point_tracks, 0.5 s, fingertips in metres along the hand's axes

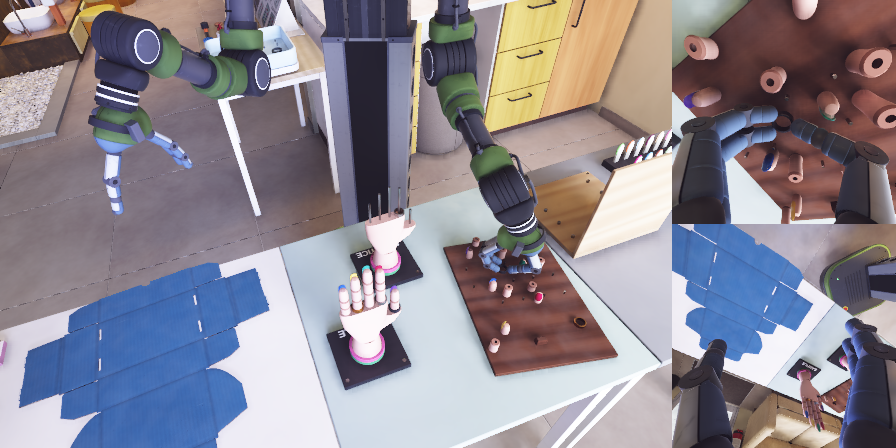R -333 -77 741, 9 70 71, 56 -63 54, 126, tips 0 -75 146, 12 74 147, -12 74 147. L 380 104 937, -2 66 76, 89 35 -28, 13, tips 0 15 128, 12 -15 131, -12 -15 130. Base. Camera 792, -10 -70 -71
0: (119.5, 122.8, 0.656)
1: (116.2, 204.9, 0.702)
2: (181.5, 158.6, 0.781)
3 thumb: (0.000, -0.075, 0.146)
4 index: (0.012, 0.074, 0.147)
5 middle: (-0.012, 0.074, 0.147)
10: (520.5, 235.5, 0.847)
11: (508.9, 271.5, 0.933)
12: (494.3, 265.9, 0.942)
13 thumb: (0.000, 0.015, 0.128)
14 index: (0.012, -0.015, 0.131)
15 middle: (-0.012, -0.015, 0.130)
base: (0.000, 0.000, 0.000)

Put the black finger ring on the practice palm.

0: (119.5, 122.6, 0.656)
1: (116.2, 204.8, 0.702)
2: (181.5, 158.5, 0.781)
10: (496.5, 206.5, 0.808)
11: (483.8, 245.4, 0.896)
12: (475.7, 240.5, 0.905)
13 thumb: (0.000, 0.012, 0.127)
14 index: (0.012, -0.011, 0.129)
15 middle: (-0.012, -0.012, 0.129)
